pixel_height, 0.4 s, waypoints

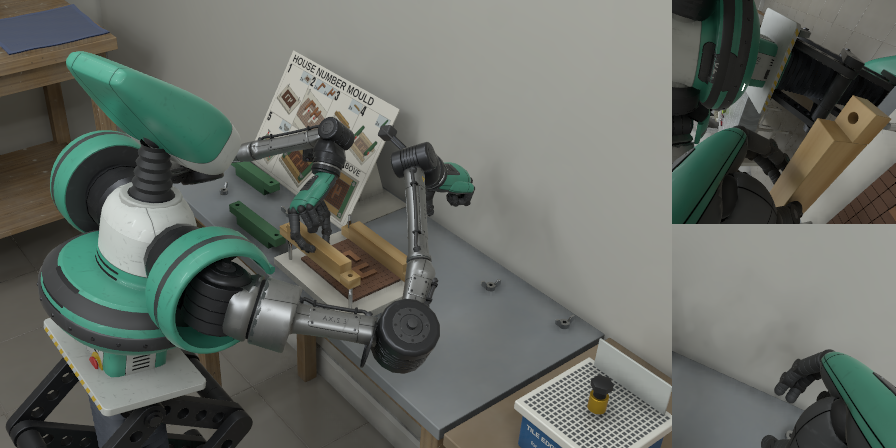R 211 894 1446, -2 96 29, 83 -15 54, 42, tips 15 18 124, 24 75 126, 6 75 125, -10 40 66, -21 39 60. L -34 973 1425, 28 87 -41, 81 1 58, 23, tips 15 -29 124, 23 -66 125, 6 -66 125, -10 -42 56, -22 -41 51. Base. Camera 1089, 0 55 84, 100 0 0

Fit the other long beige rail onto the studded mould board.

R441203196t500500500i500500500m500500500r500500500l500500500 L317248102500501501485t502479494i499511497m500509497r500500500l500500500 B500500500
